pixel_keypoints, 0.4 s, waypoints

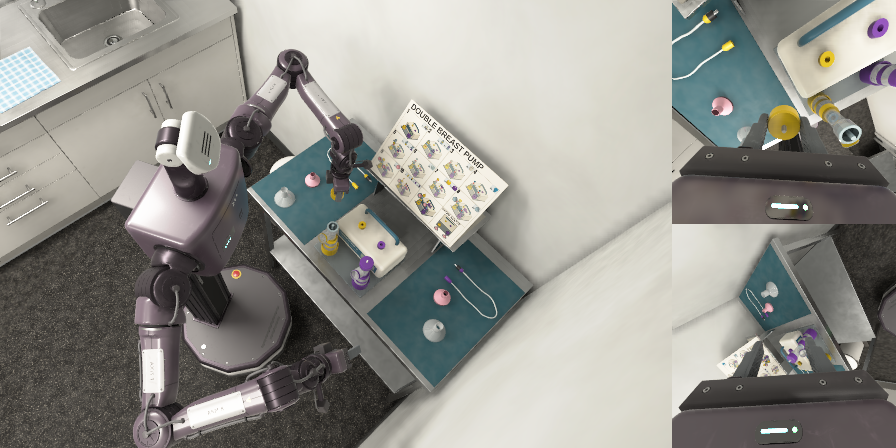R 25 336 1185, 51 -3 86, -82 29 49, 59. L 5 -108 1550, -8 48 87, 10 87 -47, 44. Base. Camera 1553, 7 -44 -90

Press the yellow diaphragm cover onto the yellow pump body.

R484710500521686500496692500 L502452445500490452500469449 B500500500
